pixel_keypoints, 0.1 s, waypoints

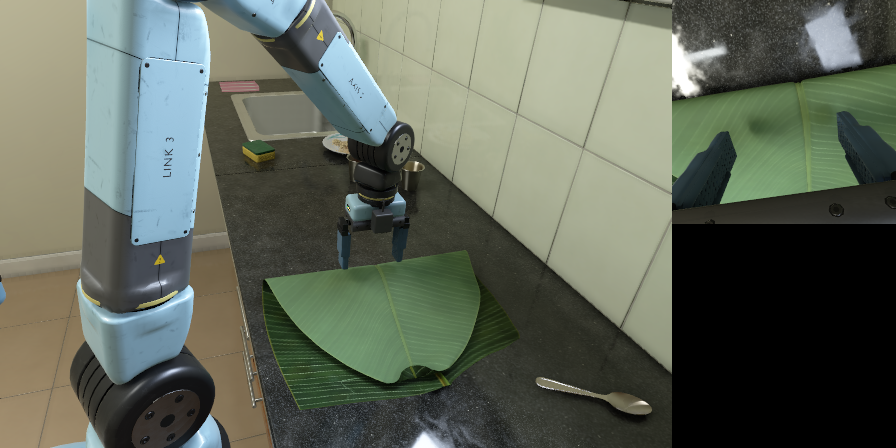R 64 60 881, -4 86 52, 96 -11 25, 94. Camera 1483, 4 -86 -52

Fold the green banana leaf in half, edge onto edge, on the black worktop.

R528408463492507465553495466
